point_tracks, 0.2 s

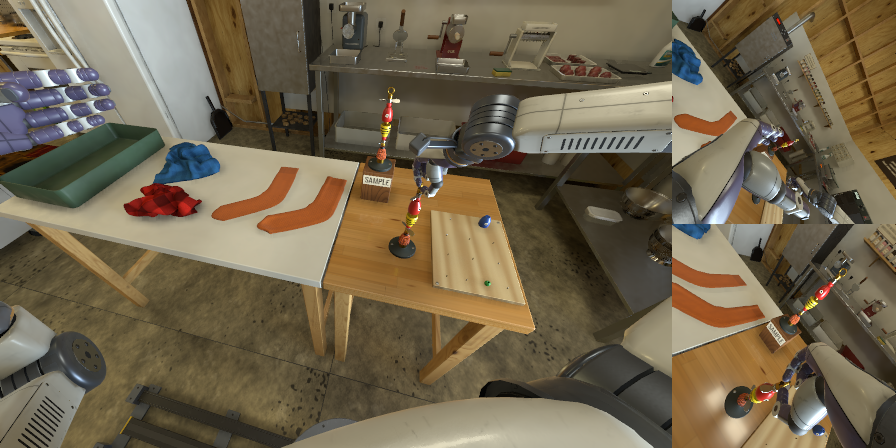R 201 -80 579, 0 69 72, -17 -71 68, 3, tips 17 33 105, 18 58 107, 7 44 65, -9 41 58, -21 41 52. L -293 -145 258, 97 -22 11, 22 56 -80, 96, tips 15 12 123, 21 -106 124, 4 -106 125, -13 -107 122, -28 -104 102. Camera 1387, 0 -69 -73
0: (435.0, 141.4, 0.493)
1: (422.2, 192.0, 0.571)
2: (418.2, 186.0, 0.587)
3: (0.017, 0.033, 0.105)
4: (0.018, 0.058, 0.107)
5: (0.007, 0.044, 0.065)
6: (-0.009, 0.041, 0.058)
7: (-0.021, 0.041, 0.052)
10: (-74.7, 103.7, 0.245)
11: (10.0, 92.0, 0.212)
12: (89.0, 79.6, 0.304)
13: (0.015, 0.012, 0.123)
14: (0.021, -0.106, 0.124)
15: (0.004, -0.106, 0.125)
16: (-0.013, -0.107, 0.122)
17: (-0.028, -0.104, 0.102)

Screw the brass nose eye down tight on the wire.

0: (434.9, 141.4, 0.491)
1: (419.7, 191.3, 0.572)
2: (420.2, 186.2, 0.585)
3: (0.018, 0.037, 0.104)
4: (0.020, 0.052, 0.104)
5: (0.007, 0.045, 0.063)
6: (-0.010, 0.042, 0.056)
7: (-0.021, 0.042, 0.051)
10: (-74.8, 103.8, 0.245)
11: (9.8, 92.0, 0.212)
12: (88.8, 79.6, 0.304)
